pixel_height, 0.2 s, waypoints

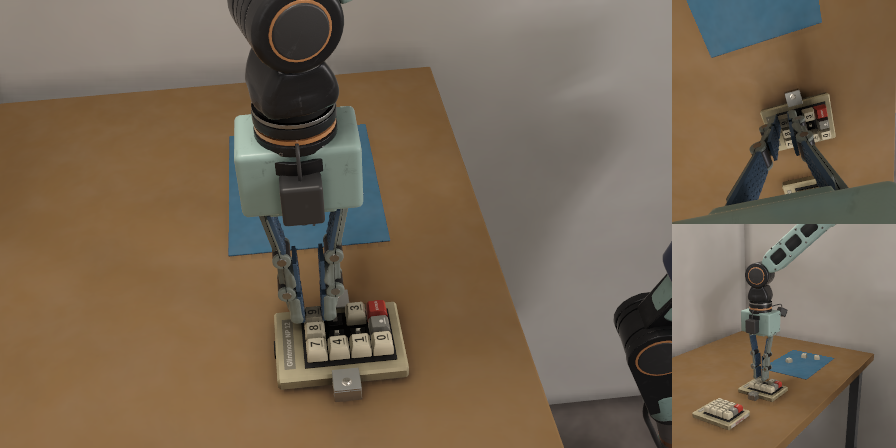R -46 542 533, 0 100 0, 100 0 8, 15. Base. Camera 590, -3 65 76, 100 4 0

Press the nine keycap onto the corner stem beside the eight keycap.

R311297047500500500512 B500500500
